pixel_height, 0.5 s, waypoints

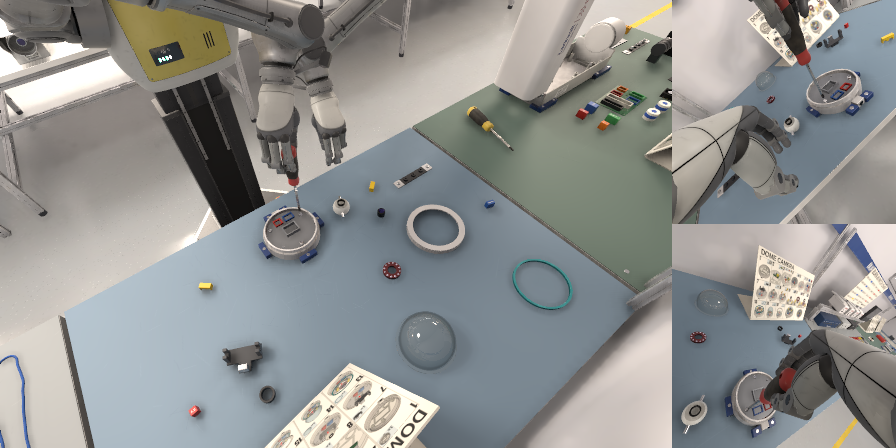R -115 488 521, 2 100 -2, -18 -1 -98, 26, tips 15 28 134, 25 70 136, 7 71 135, -11 65 132. L -48 612 675, 0 100 0, -40 0 92, 42, tips 14 -22 134, 26 -80 135, 7 -80 135, -11 -44 71. Base. Camera 705, -3 81 59, 100 4 0

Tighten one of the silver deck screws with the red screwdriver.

R289158217499372500485t494518495i498489497m500494498 L327152093500500500499t500500500i500500500m500500500r500500500 B500500500
